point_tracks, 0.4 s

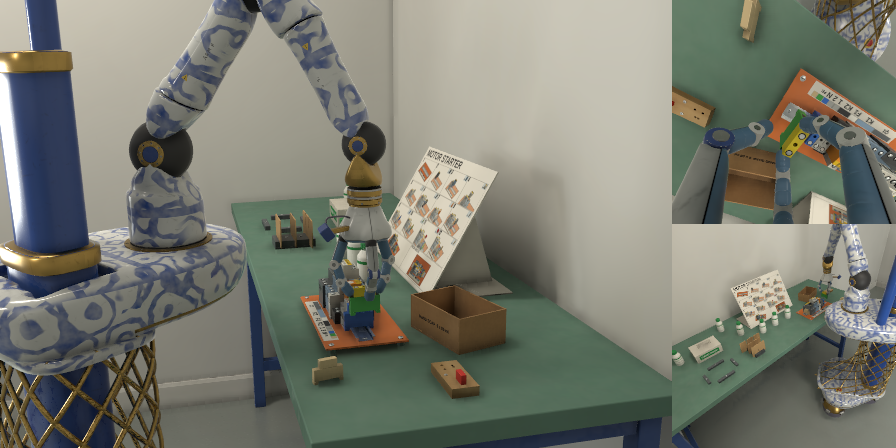R 52 112 1246, 2 98 20, -22 -19 96, 38, tips 0 -23 147, 25 14 147, -26 13 146. Base. Camera 516, -2 -97 -24
0: (363.9, 220.0, 1.222)
1: (369.3, 292.5, 1.219)
2: (360.7, 283.1, 1.274)
3: (0.000, -0.023, 0.147)
4: (0.025, 0.014, 0.147)
5: (-0.026, 0.013, 0.146)
base: (0.000, 0.000, 0.000)

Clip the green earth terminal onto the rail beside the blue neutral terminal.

0: (362.1, 233.4, 1.247)
1: (364.9, 302.9, 1.253)
2: (358.6, 295.3, 1.294)
4: (0.014, 0.013, 0.144)
5: (-0.015, 0.012, 0.143)
